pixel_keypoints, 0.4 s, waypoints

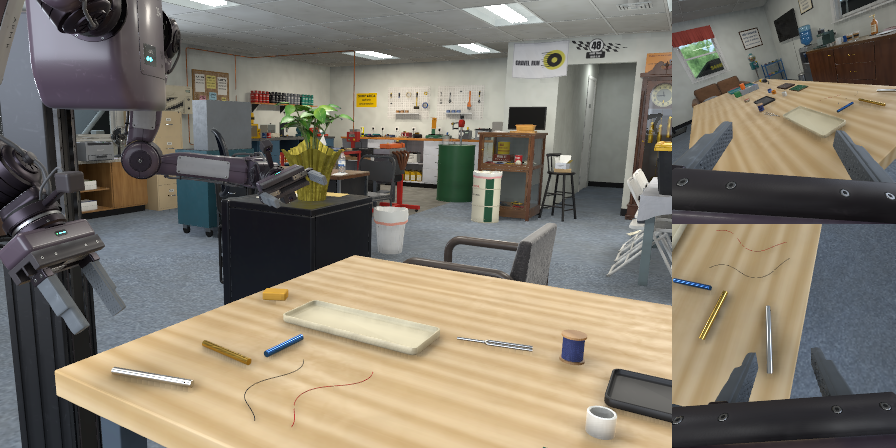R -301 112 687, 57 82 -2, -29 17 -94, 57. L -81 -73 1203, 46 24 -86, -84 43 -33, 110. Camera 334, 1 -98 -18

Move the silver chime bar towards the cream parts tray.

R243589549304691527280712571 L442435500437468500487432500
